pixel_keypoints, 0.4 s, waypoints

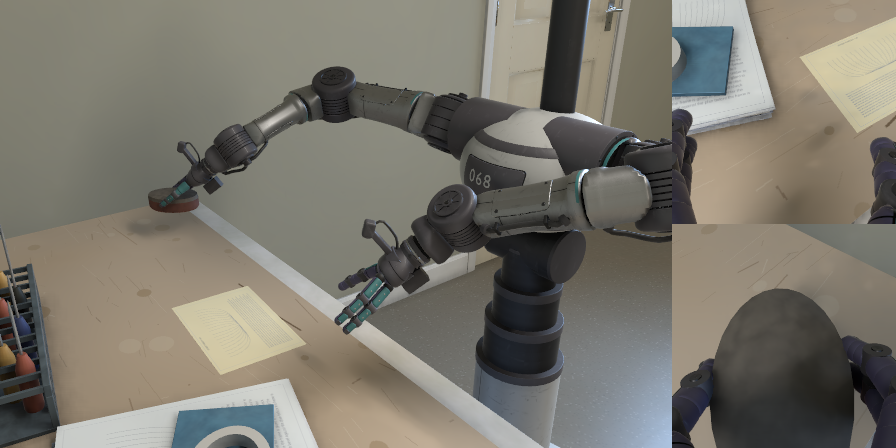R -315 -54 1213, -77 51 38, 17 -40 90, 58, tips 0 -36 97, 8 32 97, -8 33 97. L 12 96 765, -77 59 22, 0 -35 94, 83, tips 0 50 96, 8 -49 97, -8 -49 97. Camera 513, -1 -92 -40

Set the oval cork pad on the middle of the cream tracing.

R398423438344491431353471424t500517499i500487499m500486499 L587529500t500500500m500500500
